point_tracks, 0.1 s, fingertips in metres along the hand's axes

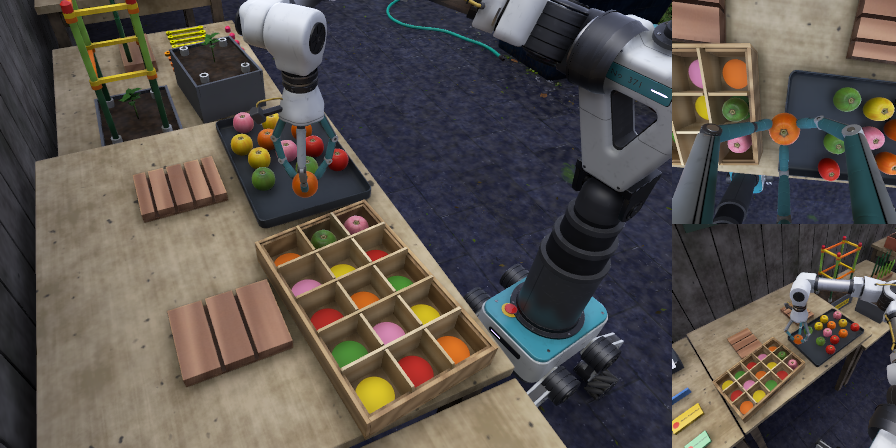R -60 -90 965, 0 70 71, 0 -71 70, 40, tips 0 -26 199, 24 14 199, -22 13 199. Base. Camera 736, 1 -70 -71
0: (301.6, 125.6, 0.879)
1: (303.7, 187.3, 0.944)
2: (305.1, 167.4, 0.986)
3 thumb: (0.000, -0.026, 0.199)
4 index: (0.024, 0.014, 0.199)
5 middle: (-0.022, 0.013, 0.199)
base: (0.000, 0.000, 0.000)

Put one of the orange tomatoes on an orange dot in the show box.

0: (297.3, 133.5, 0.854)
1: (302.0, 193.5, 0.924)
2: (298.3, 178.1, 0.955)
3 thumb: (0.000, -0.019, 0.197)
4 index: (0.012, 0.007, 0.196)
5 middle: (-0.011, 0.007, 0.196)
